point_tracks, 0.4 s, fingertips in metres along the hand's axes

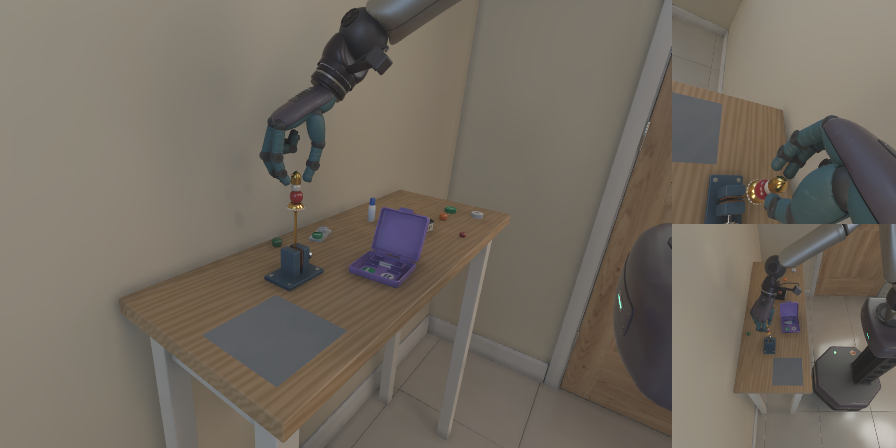R -63 -78 593, -4 93 37, -91 12 -40, 22, tips 15 28 124, 24 66 126, 6 66 125, -10 41 66, -22 39 60. Base. Camera 322, 5 -93 -35
0: (295.4, 93.4, 0.549)
1: (307.8, 172.7, 0.601)
2: (282.3, 174.4, 0.584)
3 thumb: (0.015, 0.028, 0.124)
4 index: (0.024, 0.066, 0.126)
5 middle: (0.006, 0.066, 0.125)
6 ring: (-0.010, 0.041, 0.066)
7 little: (-0.022, 0.039, 0.060)
base: (0.000, 0.000, 0.000)

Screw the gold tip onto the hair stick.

0: (296.6, 93.2, 0.552)
1: (298.7, 170.3, 0.614)
2: (291.8, 176.1, 0.575)
3 thumb: (0.015, 0.029, 0.124)
